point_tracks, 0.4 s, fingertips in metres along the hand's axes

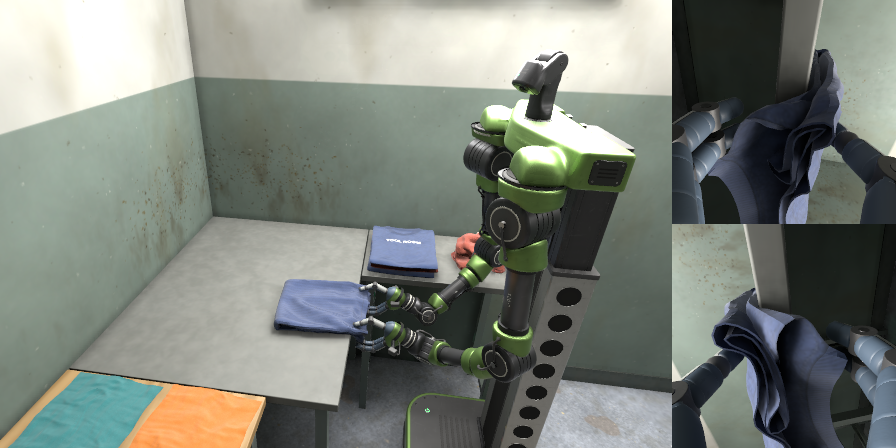R 105 281 1545, -98 4 18, 12 90 41, 70, tips 0 -42 146, 12 42 147, -12 48 147. L 77 368 1375, -98 4 19, -13 -89 -44, 61, tips 0 39 146, 12 -41 147, -12 -39 147. Base. Camera 1760, 2 -89 -46
0: (395.2, 297.4, 1.523)
1: (361.9, 287.7, 1.527)
2: (364.0, 307.4, 1.564)
3 thumb: (0.000, -0.042, 0.146)
4 index: (0.012, 0.042, 0.147)
5 middle: (-0.012, 0.048, 0.147)
10: (394.2, 333.1, 1.353)
11: (356.8, 323.5, 1.357)
12: (359.2, 342.2, 1.393)
13 thumb: (0.000, 0.039, 0.146)
14 index: (0.012, -0.041, 0.147)
15 middle: (-0.012, -0.039, 0.147)
base: (0.000, 0.000, 0.000)

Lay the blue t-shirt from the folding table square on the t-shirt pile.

0: (395.1, 295.7, 1.520)
1: (361.9, 287.5, 1.526)
2: (363.7, 304.3, 1.557)
3 thumb: (0.000, -0.034, 0.146)
4 index: (0.012, 0.035, 0.147)
5 middle: (-0.012, 0.041, 0.147)
10: (394.2, 331.5, 1.349)
11: (356.9, 323.5, 1.357)
12: (358.9, 338.9, 1.387)
13 thumb: (0.000, 0.031, 0.146)
14 index: (0.012, -0.033, 0.147)
15 middle: (-0.012, -0.031, 0.147)
